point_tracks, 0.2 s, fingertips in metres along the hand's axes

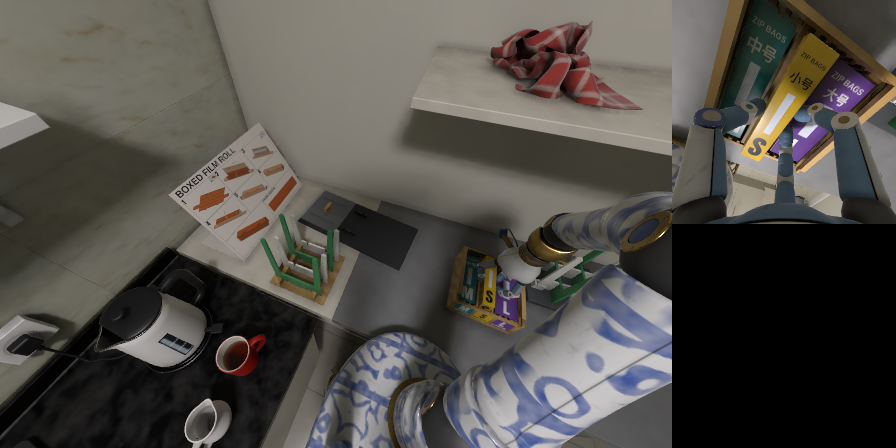R 449 164 657, -3 59 80, 90 36 -23, 32, tips 0 -32 147, 16 13 144, -16 12 144. Base. Camera 1525, 0 -62 -78
0: (521.7, 261.1, 0.561)
1: (483.3, 276.8, 0.663)
2: (502.7, 284.5, 0.651)
3 thumb: (0.000, -0.032, 0.147)
4 index: (0.016, 0.013, 0.144)
5 middle: (-0.016, 0.012, 0.144)
base: (0.000, 0.000, 0.000)

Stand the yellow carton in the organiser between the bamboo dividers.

0: (525.4, 258.2, 0.550)
1: (484.8, 274.3, 0.653)
2: (506.4, 282.8, 0.640)
3 thumb: (0.000, -0.034, 0.147)
4 index: (0.018, 0.013, 0.144)
5 middle: (-0.019, 0.013, 0.144)
